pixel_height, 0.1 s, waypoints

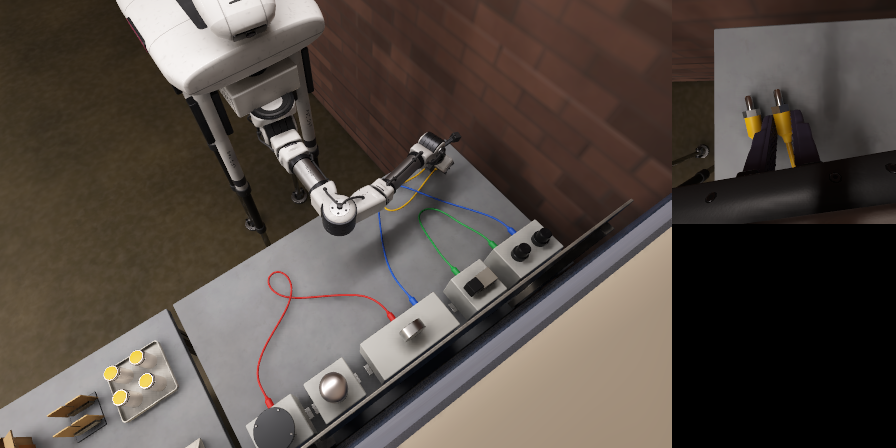R 306 1150 815, 30 90 32, 72 0 -70, 17. Base. Camera 1177, -4 89 46, 100 5 0

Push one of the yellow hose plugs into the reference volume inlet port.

R439154077500517501483 B500500500
